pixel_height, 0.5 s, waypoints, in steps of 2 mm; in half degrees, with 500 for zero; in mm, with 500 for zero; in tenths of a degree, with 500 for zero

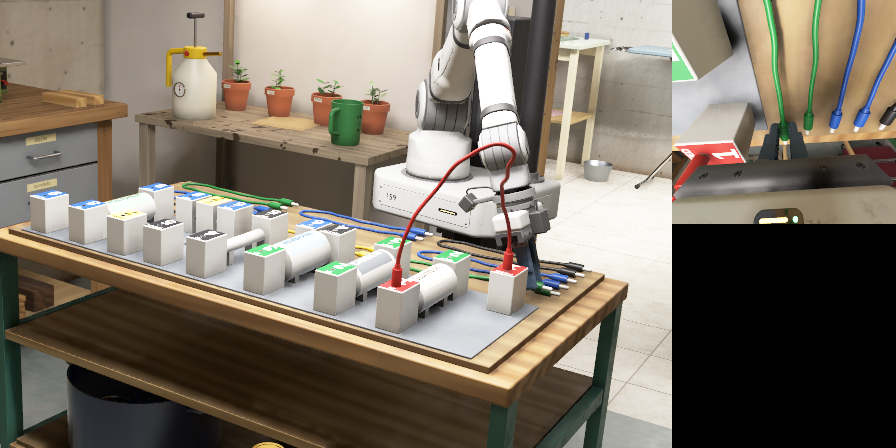R 352 518 1522, 28 94 -18, 52 1 85, 13. Base. Camera 1424, 2 28 96, 100 -6 0

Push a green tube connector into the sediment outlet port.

R523233486504476529487 B500500500
